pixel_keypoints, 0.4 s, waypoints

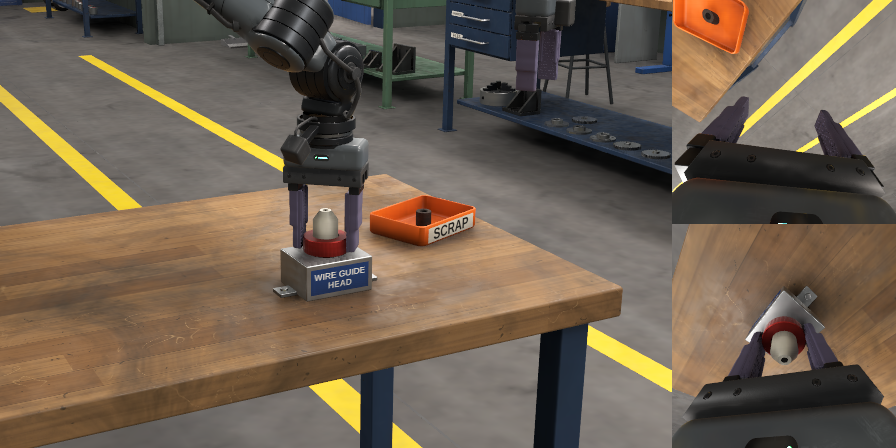R -12 17 1337, -1 95 31, -98 -7 20, 55. L 297 -217 1609, 0 95 31, 46 -27 85, 94. Base. Camera 491, 0 -95 -31

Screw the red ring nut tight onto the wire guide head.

R488377500500530484478508516 L704157500 B500500500
